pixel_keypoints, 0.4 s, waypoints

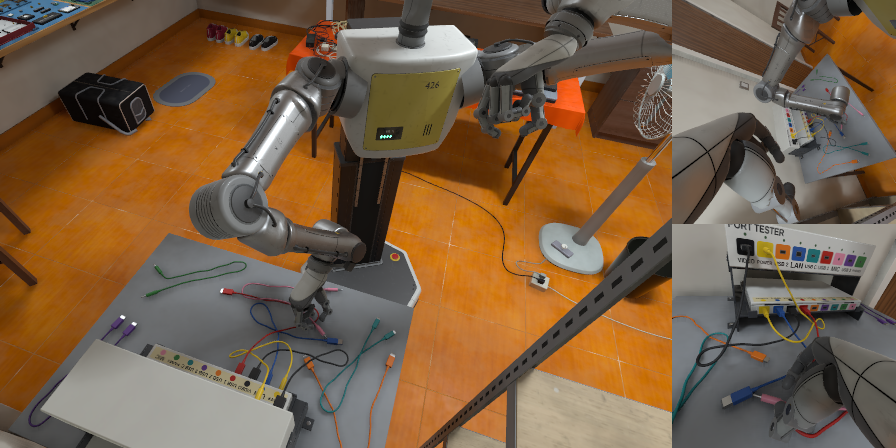R -49 257 966, 24 84 48, -82 44 -37, 8, tips 17 34 122, 18 69 124, 7 47 80, -11 44 71. L 286 -146 612, 7 94 34, 100 -8 2, 17, tips 16 -28 122, 18 -74 124, 7 -47 80, -11 -44 71. Base. Camera 923, 4 -65 -76

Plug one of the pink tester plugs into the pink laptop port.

R469603514485651512479657515t500500500i500500500m500500500r500500500 L678247501681364501662367501t500501500i500500500m500500500r500500499
